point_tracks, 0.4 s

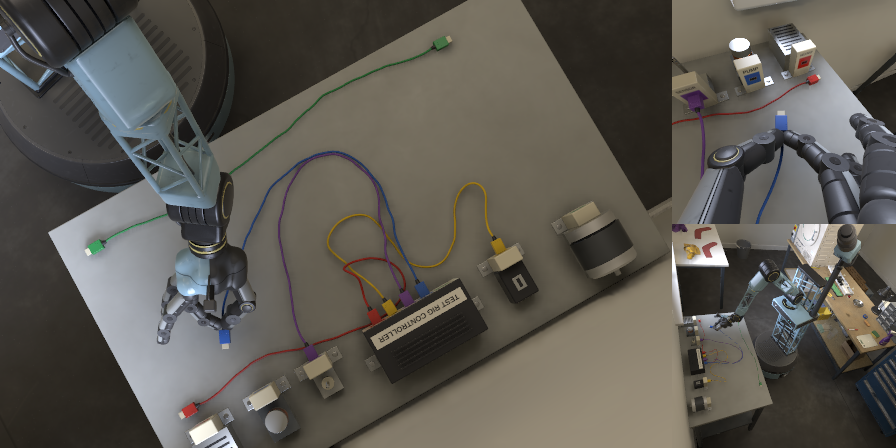R -196 162 1407, 1 73 69, -100 3 -2, 0, tips 0 -11 176, 30 94 176, 0 7 178, -30 94 176. Base. Camera 1486, 0 -8 -100
0: (211.5, 269.6, 1.325)
1: (225.3, 318.0, 1.407)
2: (213.5, 318.4, 1.407)
3: (0.000, -0.011, 0.176)
4: (0.030, 0.094, 0.176)
5: (0.000, 0.007, 0.178)
6: (-0.030, 0.094, 0.176)
base: (0.000, 0.000, 0.000)

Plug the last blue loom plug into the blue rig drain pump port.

0: (202.0, 287.5, 1.329)
1: (231.7, 330.3, 1.411)
2: (220.4, 334.4, 1.411)
3: (0.000, 0.021, 0.157)
5: (0.000, -0.039, 0.145)
6: (-0.030, 0.095, 0.176)
